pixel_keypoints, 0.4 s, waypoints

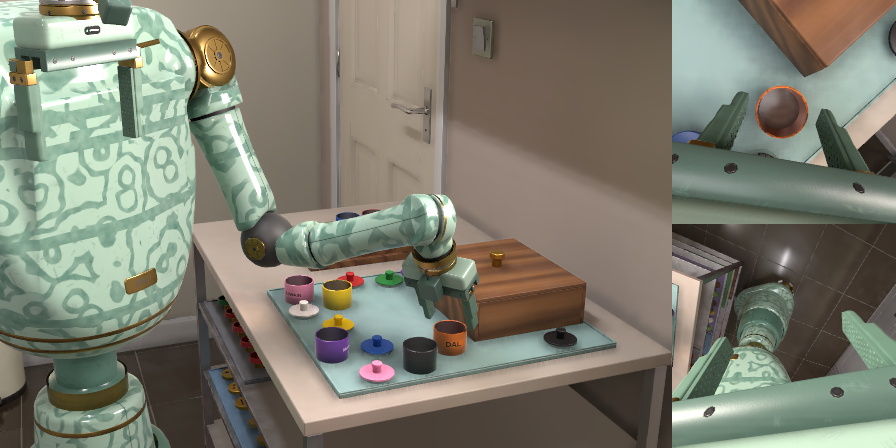R -252 -89 871, 0 95 32, -57 27 -78, 110. L 190 152 1430, 25 76 60, 82 17 -55, 69. Base. Camera 670, -1 -95 -32

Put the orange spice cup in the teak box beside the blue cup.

R240187500 L598576505636663505589645505
